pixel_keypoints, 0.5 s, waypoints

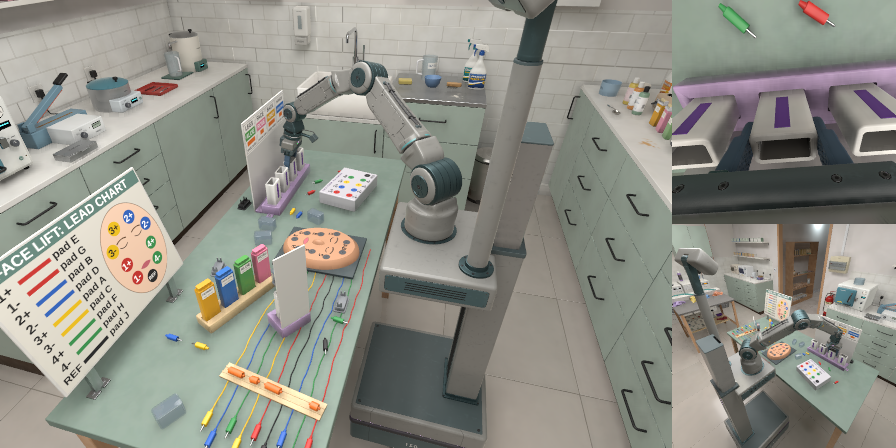R -184 -237 1607, -15 78 61, -26 56 -79, 58. Base. Camera 831, -1 -81 -58

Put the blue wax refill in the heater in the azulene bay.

R456366496457400499449415494 B500500499
